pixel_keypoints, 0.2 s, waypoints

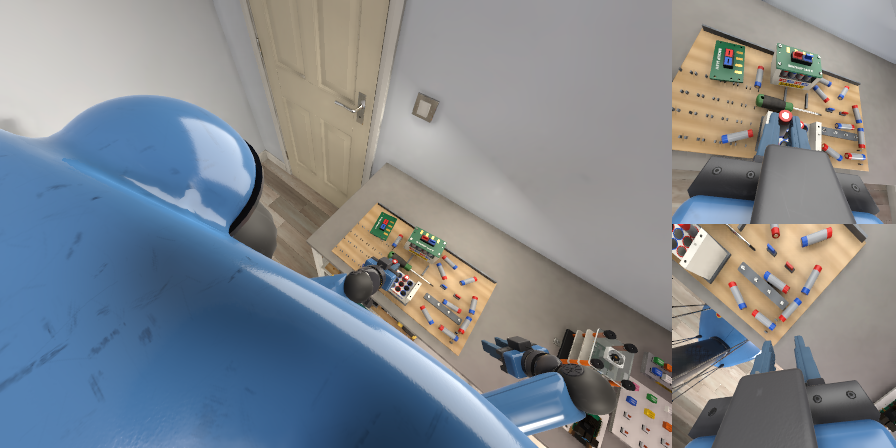R 444 342 632, -6 17 98, 98 -16 9, 30. L 186 137 741, 59 -9 80, 73 48 -48, 17. Base. Camera 874, 0 -48 -88

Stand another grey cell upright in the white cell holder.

R694706500 L542590509565576498560568486 B500500500
